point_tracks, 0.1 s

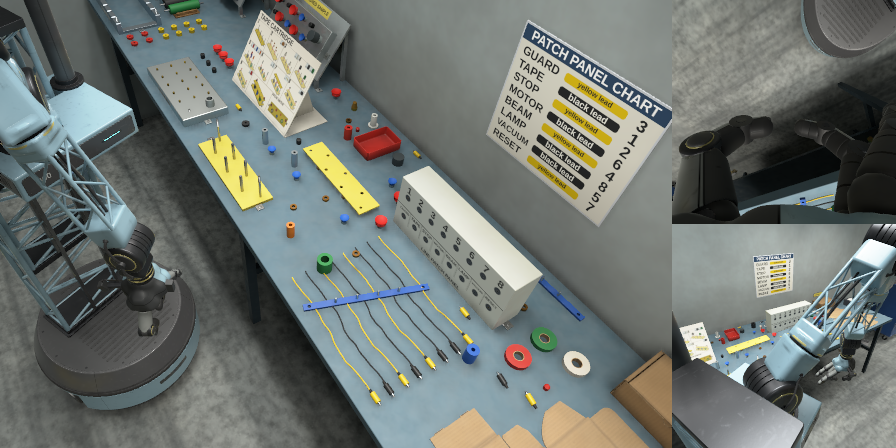R -445 228 1268, -6 65 76, -1 -76 65, 26, tips 0 -26 158, 30 124 157, 0 23 160, -30 124 157. Base. Camera 1228, 6 -65 -76
0: (145.6, 288.0, 1.177)
1: (154.2, 322.8, 1.253)
2: (158.1, 306.8, 1.283)
3: (0.000, -0.026, 0.158)
4: (0.030, 0.124, 0.157)
5: (0.000, 0.023, 0.160)
6: (-0.030, 0.124, 0.157)
base: (0.000, 0.000, 0.000)

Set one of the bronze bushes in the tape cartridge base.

0: (174.8, 276.8, 1.202)
1: (182.4, 311.6, 1.278)
2: (183.7, 296.2, 1.308)
